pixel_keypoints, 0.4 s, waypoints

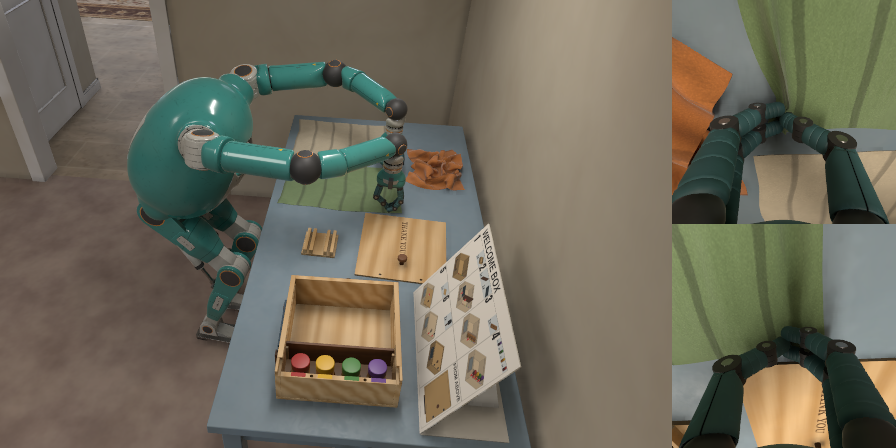R 170 -57 1778, -4 77 63, 99 12 -9, 0, tips 0 -2 139, 12 5 143, -12 5 143. L 192 -199 1952, -4 77 63, -99 -12 8, 0, tips 0 4 141, 12 -7 143, -12 -8 143. Base. Camera 1090, 4 -77 -63

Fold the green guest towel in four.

R553427500545472500554473500t500494506i500502504m500502504 L554373500547416500556416500t500489496i500510496m500511497 B500500500
